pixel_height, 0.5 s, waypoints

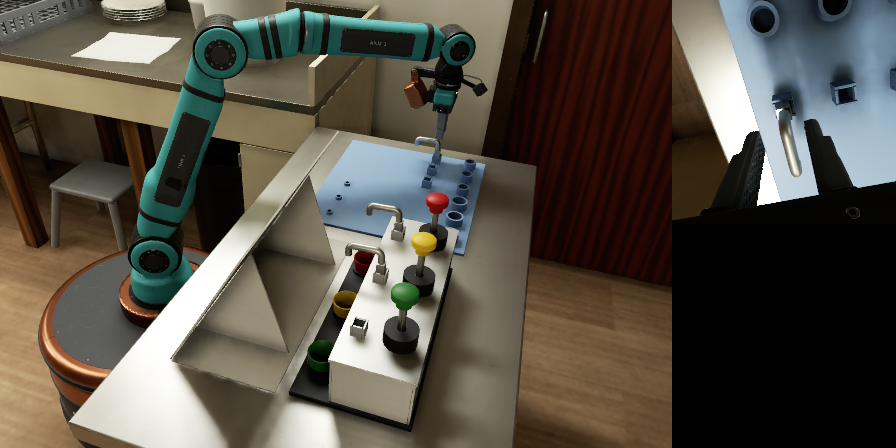R 297 646 1336, 0 100 -1, -31 0 -95, 34. Base. Camera 748, 2 58 81, 100 -3 0

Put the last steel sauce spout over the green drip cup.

R437146052500500500500
